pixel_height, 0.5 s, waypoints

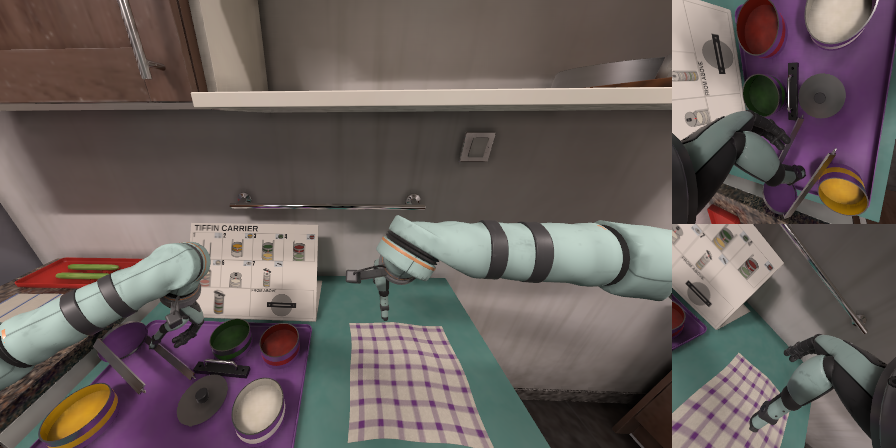R 91 332 352, 0 100 0, 4 0 100, 81, tips 13 -10 103, 18 89 104, 3 90 105. L -351 419 312, -66 65 -38, -33 -71 -63, 35, tips 13 -16 105, 17 -63 105, 4 -63 105. Base. Camera 578, 0 43 90, 100 1 0

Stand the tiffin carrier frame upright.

R380294246 L147364120501501501498t500499500i500501500m500501500 B500500500
